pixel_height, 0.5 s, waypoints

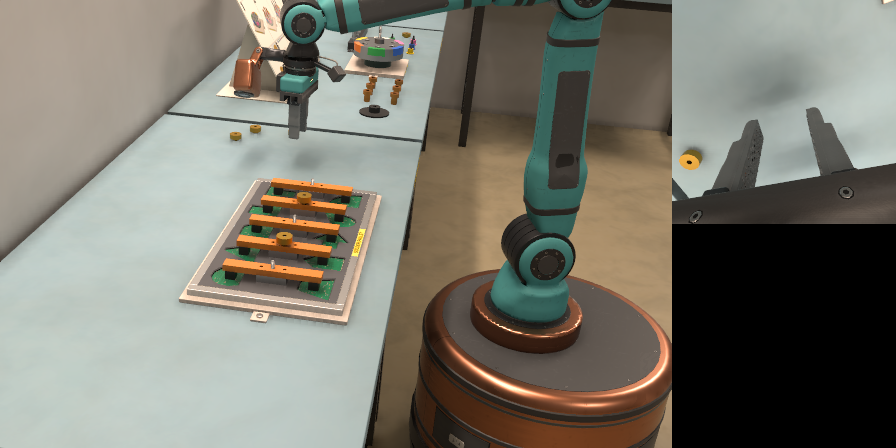R -45 576 1592, 0 100 0, -27 0 -96, 40. Camera 647, 3 44 90, 100 -6 0

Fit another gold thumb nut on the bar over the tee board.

R295116054501411500500
